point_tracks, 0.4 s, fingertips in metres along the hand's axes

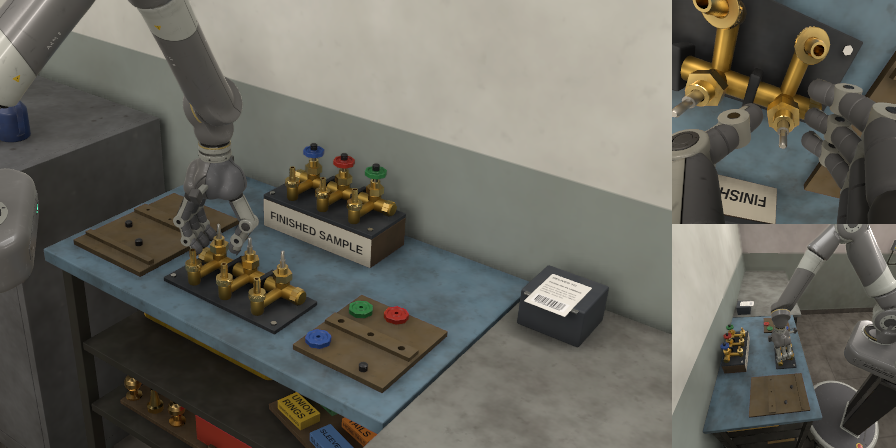R -225 31 1707, -2 88 47, -94 -18 28, 42, tips 0 -34 176, 30 31 178, 0 32 178, -30 32 178. Base. Camera 917, 2 -88 -48
0: (215.4, 182.6, 1.650)
1: (232.7, 242.0, 1.698)
2: (203.3, 236.1, 1.716)
3 thumb: (0.000, -0.034, 0.176)
4 index: (0.030, 0.031, 0.178)
5 middle: (0.000, 0.032, 0.178)
6 ring: (-0.030, 0.032, 0.178)
base: (0.000, 0.000, 0.000)

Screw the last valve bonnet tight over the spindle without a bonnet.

0: (215.8, 182.9, 1.650)
1: (226.3, 241.2, 1.701)
2: (210.3, 237.4, 1.713)
3 thumb: (0.000, -0.025, 0.176)
4 index: (0.030, 0.025, 0.177)
5 middle: (0.000, 0.024, 0.178)
6 ring: (-0.030, 0.025, 0.178)
